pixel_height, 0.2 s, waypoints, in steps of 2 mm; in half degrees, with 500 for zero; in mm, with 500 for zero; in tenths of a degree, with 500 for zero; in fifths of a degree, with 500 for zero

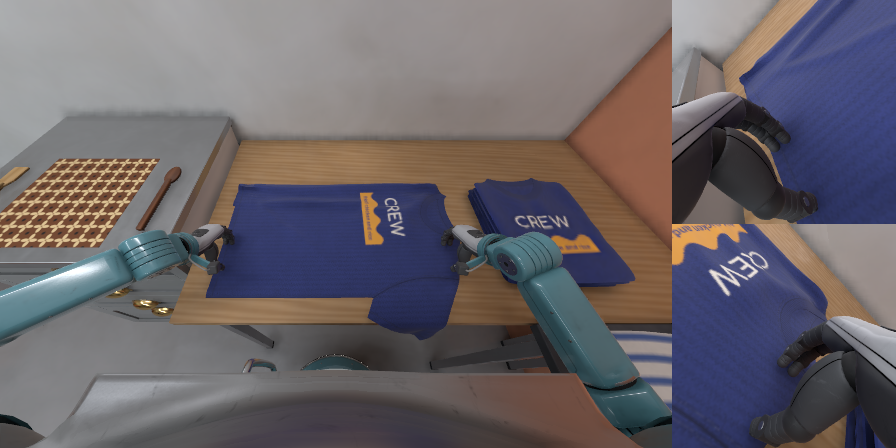R 305 537 278, 0 100 0, 1 0 100, 60, tips 15 9 124, 21 84 125, 4 84 125. L -297 537 280, 0 100 0, -1 0 -100, 60, tips 15 -10 124, 21 -84 125, 4 -85 125. Base. Head 0 55. Camera 1361, 0 82 57, 100 0 0

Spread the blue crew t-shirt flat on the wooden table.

R449254411500500500499t500500500i500500500m500500500 L225253410500500500501t500501500i500500500m500500500
